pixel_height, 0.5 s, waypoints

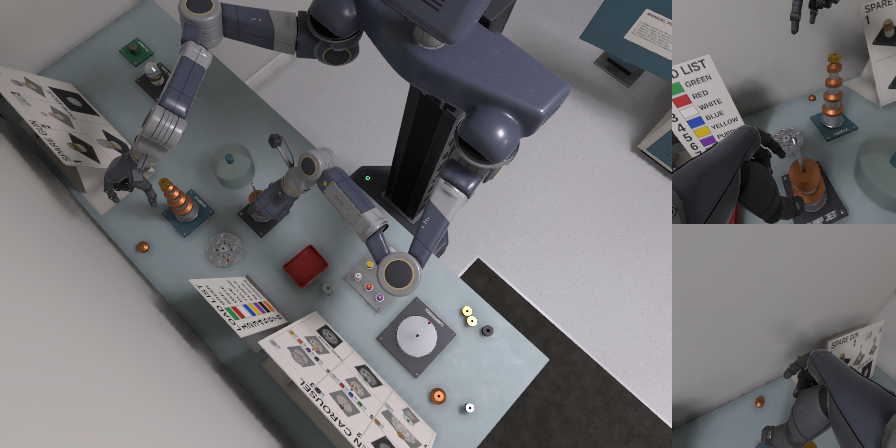R -453 1025 418, -3 94 -35, -99 1 11, 48, tips 15 4 125, 15 89 126, 6 43 74, -10 41 66, -21 39 59. L -186 1168 470, -27 93 26, 70 1 71, 38, tips 16 -10 125, 15 -82 126, 6 -44 65, -10 -42 57, -22 -40 53. Base. Camera 1300, 0 94 33, 100 0 0

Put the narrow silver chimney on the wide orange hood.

R133199275500500500501t500500500i500500500m500500500r500500500l501501499 L304254102499478499502t499501500i500497500m500500509r500501508l501501506 B500500500
